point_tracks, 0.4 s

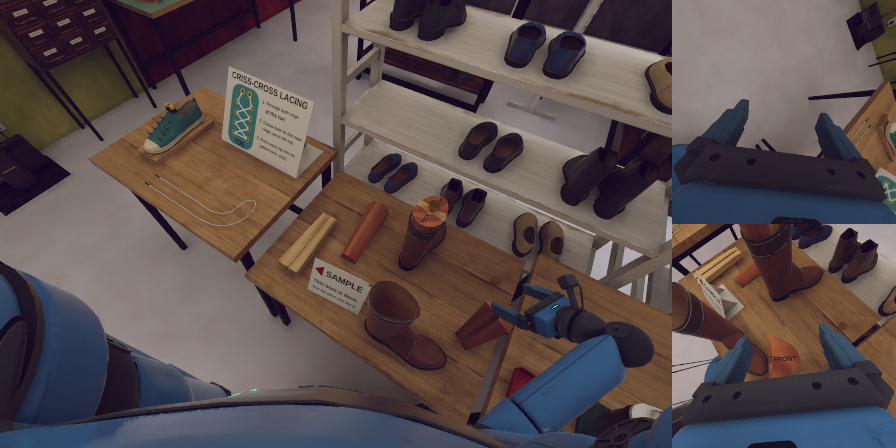R 431 183 742, -31 -12 94, 90 -37 25, 94. L -614 221 674, -53 26 81, -14 -96 22, 94. Base. Head 8 56. Camera 1045, 0 -56 -83
0: (562.2, 318.6, 0.629)
1: (494.4, 308.6, 0.728)
2: (529.6, 288.4, 0.756)
10: (43.8, 323.1, 0.577)
11: (58.8, 296.7, 0.687)
12: (55.3, 350.2, 0.662)
base: (0.000, 0.000, 0.000)
head: (0.146, 0.982)

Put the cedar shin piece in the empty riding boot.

0: (552.1, 324.9, 0.643)
1: (487.7, 311.7, 0.746)
2: (524.6, 294.7, 0.770)
10: (44.0, 323.1, 0.577)
11: (59.0, 296.7, 0.687)
12: (55.4, 350.2, 0.662)
